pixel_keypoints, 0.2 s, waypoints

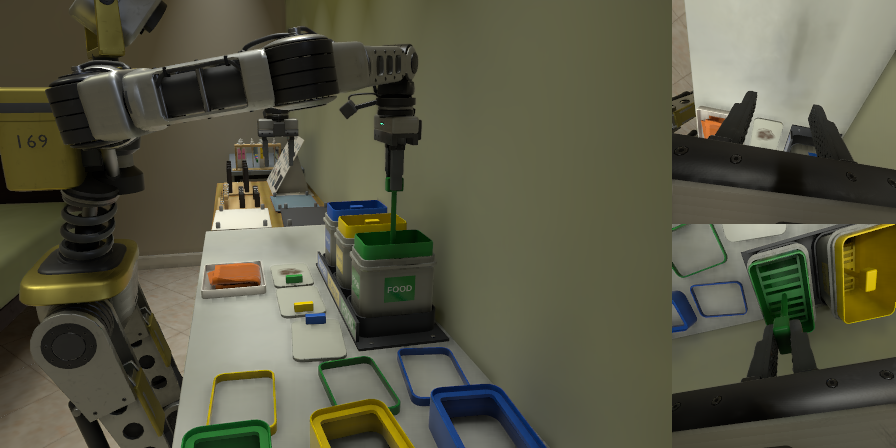R 107 -77 886, 1 96 27, -21 -26 94, 15. L -164 -179 1381, 0 96 27, 98 -6 21, 58. Base. Camera 457, 0 -96 -27

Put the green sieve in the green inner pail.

R557372513558471517553466508
